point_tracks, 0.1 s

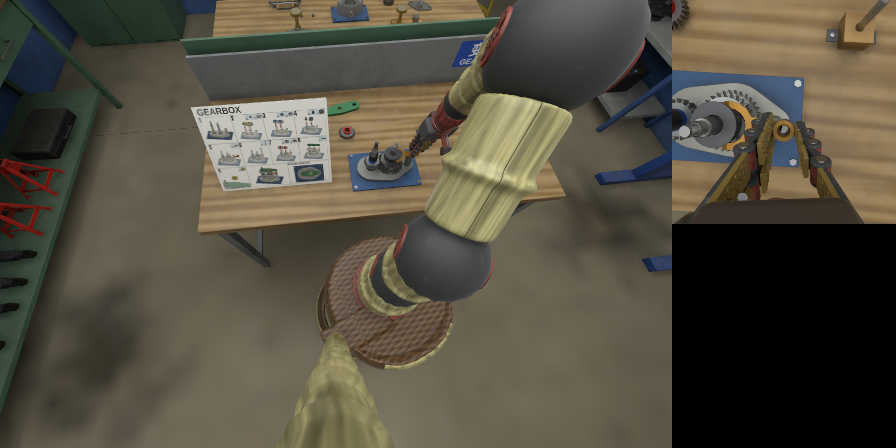R 292 -268 871, -5 11 99, 98 -20 7, 24. Camera 841, 0 -36 -93
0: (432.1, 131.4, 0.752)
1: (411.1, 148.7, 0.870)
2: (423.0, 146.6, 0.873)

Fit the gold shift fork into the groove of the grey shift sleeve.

0: (431.0, 131.5, 0.752)
1: (413.4, 148.2, 0.870)
2: (418.9, 147.2, 0.872)
